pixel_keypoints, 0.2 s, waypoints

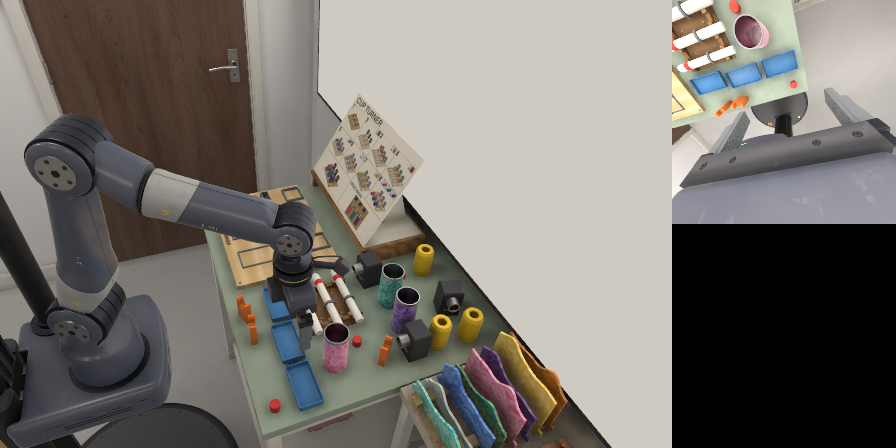R -78 179 882, -5 76 64, 37 61 -70, 110. Base. Camera 977, 5 -76 -65

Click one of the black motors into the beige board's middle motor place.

R457574500448603500469680500 B505511498
